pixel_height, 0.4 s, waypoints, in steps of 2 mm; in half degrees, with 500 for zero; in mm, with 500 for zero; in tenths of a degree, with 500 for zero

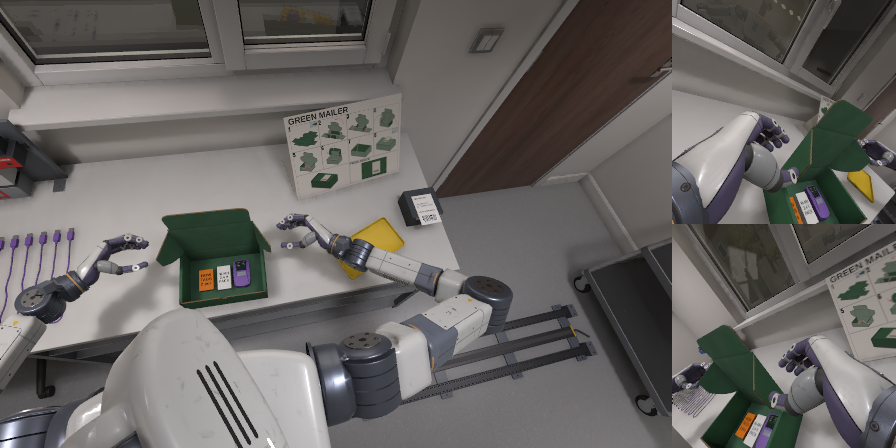R -43 858 374, -92 35 -16, -23 -14 96, 40, tips 15 19 124, 21 74 126, 4 74 125, -13 75 122, -28 76 109. L -400 859 301, 92 34 21, 18 13 -98, 40, tips 15 -20 124, 21 -74 125, 4 -74 125, -13 -75 121, -27 -77 110. Base. Camera 1793, 11 89 43, 99 -12 0

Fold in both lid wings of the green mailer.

R283226467506485486499t500499500i500500500r500500500l500500500 L140244467502514515499t500500500i500500500m500500500r500500500l500500500 B500500500
